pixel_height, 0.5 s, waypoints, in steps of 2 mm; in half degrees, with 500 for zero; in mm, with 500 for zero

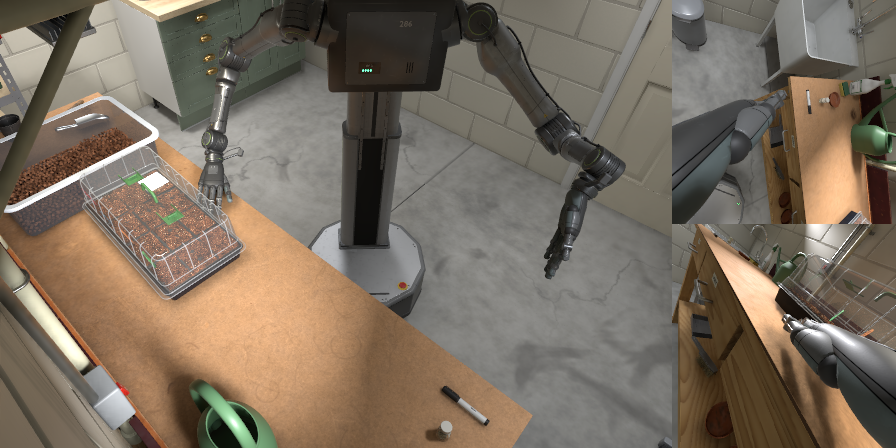R -422 1258 1279, 1 94 -35, 5 -35 -94, 35, tips 66 123 88, 32 170 115, 5 183 121, -20 172 117, -47 142 106. L 510 913 831, -94 31 -12, -32 -74 59, 32, tips 67 -124 89, 31 -166 121, 5 -181 124, -21 -172 116, -48 -146 102. Camera 2075, 1 73 69, 100 -1 0

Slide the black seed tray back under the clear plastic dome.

R233193419500501500501t501500500r498501499l500504495 L530233581500500500501t500500500i501497496m500497496r500500500
